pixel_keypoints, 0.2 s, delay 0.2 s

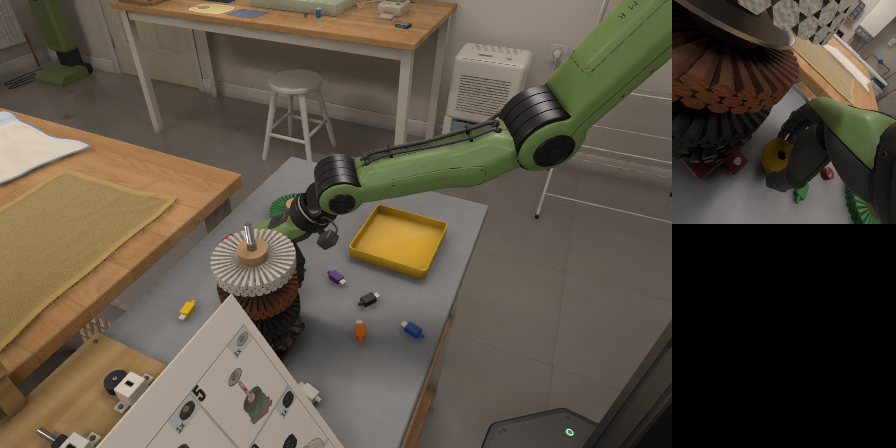R -104 93 781, -1 78 63, -99 -10 11, 51, tips 15 9 125, 24 75 125, 6 75 126, -10 42 56. Camera 594, -1 -78 -63

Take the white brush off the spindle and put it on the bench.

R430462457463556457409545464t500493500i500514500m500515500r500498506
